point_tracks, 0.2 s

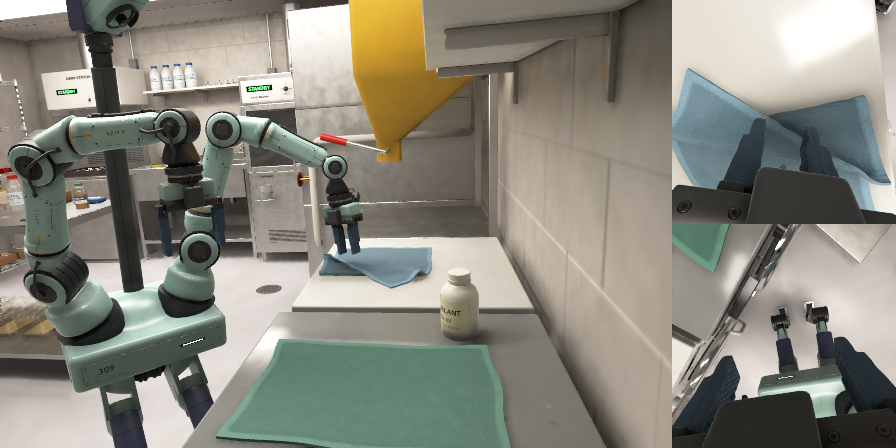R -275 38 943, 7 97 22, -82 18 -54, 94. L 35 68 1316, 17 98 12, -76 5 65, 36. Camera 1294, -7 -97 -22
0: (185.0, 181.4, 0.916)
1: (221.4, 236.8, 0.974)
2: (163.9, 248.8, 0.913)
10: (340.2, 204.7, 1.302)
11: (339.8, 248.4, 1.334)
12: (355.9, 248.0, 1.298)

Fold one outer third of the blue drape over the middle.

0: (185.0, 181.3, 0.916)
1: (221.4, 236.7, 0.974)
2: (163.9, 248.8, 0.913)
10: (339.6, 212.3, 1.225)
11: (348.4, 252.4, 1.286)
12: (362.8, 254.1, 1.242)
